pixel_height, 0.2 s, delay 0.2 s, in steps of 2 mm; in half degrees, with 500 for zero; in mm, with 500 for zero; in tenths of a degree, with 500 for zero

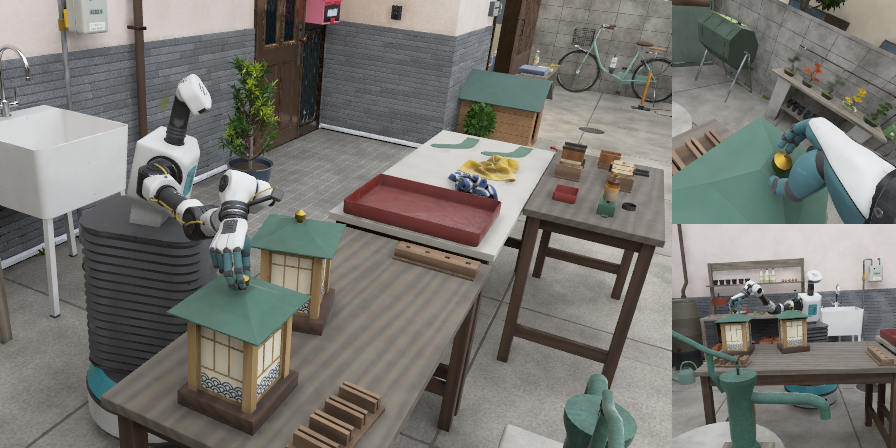R -153 698 1232, 22 95 -21, -20 -16 -97, 43, tips 15 18 124, 24 76 125, 6 76 125, -10 40 66, -21 39 59. Base. Camera 1758, 3 40 91, 100 -8 0

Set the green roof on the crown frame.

R242265547500500500515t500492500i500508500m500507500r500500499l500500500 B500500500
